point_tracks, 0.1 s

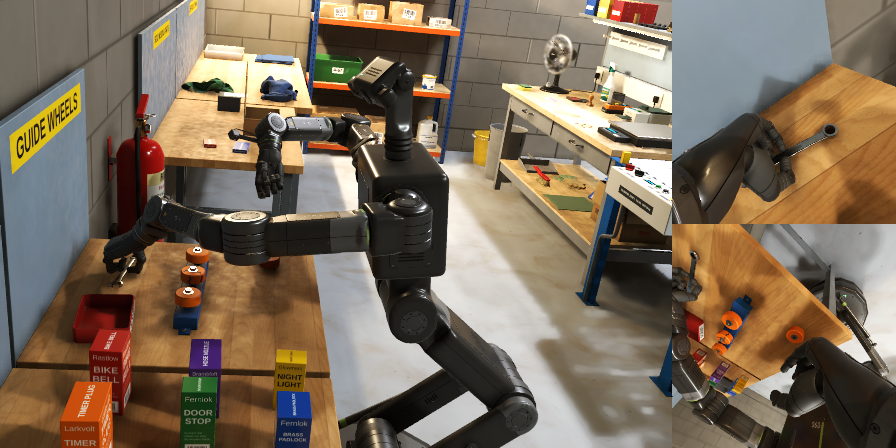R -188 -99 1826, 10 37 -92, -10 93 36, 18, tips 15 24 124, 15 70 126, 6 43 74, -10 40 66, -22 39 59. L -517 121 1718, -11 85 52, 99 12 2, 2, tips 18 -34 106, 19 -57 108, 6 -43 71, -10 -40 63, -21 -40 57. Base. Camera 782, 10 -93 -36
0: (262.3, 171.0, 1.937)
1: (263.0, 177.9, 1.819)
2: (262.0, 191.8, 1.833)
3: (0.015, 0.024, 0.124)
4: (0.015, 0.070, 0.126)
5: (0.006, 0.043, 0.074)
6: (-0.010, 0.040, 0.066)
7: (-0.022, 0.039, 0.059)
10: (120.9, 231.4, 1.655)
11: (127.6, 273.3, 1.718)
12: (118.7, 272.2, 1.718)
13: (0.018, -0.034, 0.106)
14: (0.019, -0.057, 0.108)
15: (0.006, -0.043, 0.071)
16: (-0.010, -0.040, 0.063)
17: (-0.021, -0.040, 0.057)
base: (0.000, 0.000, 0.000)

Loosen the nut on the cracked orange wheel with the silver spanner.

0: (262.2, 171.0, 1.937)
1: (262.9, 177.9, 1.819)
2: (262.0, 191.8, 1.833)
5: (0.006, 0.043, 0.075)
6: (-0.010, 0.041, 0.067)
7: (-0.021, 0.039, 0.059)
10: (121.1, 228.9, 1.653)
11: (127.5, 270.9, 1.716)
12: (119.1, 269.9, 1.716)
13: (0.018, -0.036, 0.105)
14: (0.019, -0.053, 0.106)
15: (0.006, -0.043, 0.068)
16: (-0.010, -0.040, 0.061)
17: (-0.021, -0.040, 0.055)
